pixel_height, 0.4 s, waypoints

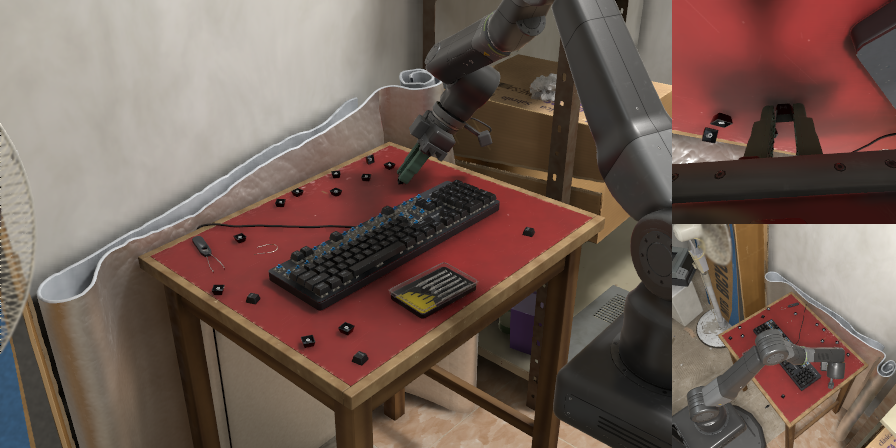R 103 690 1408, -58 81 -3, 6 0 -100, 17. Base. Camera 710, -2 49 87, 100 5 0

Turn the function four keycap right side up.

R404171026501500479498 B500500500
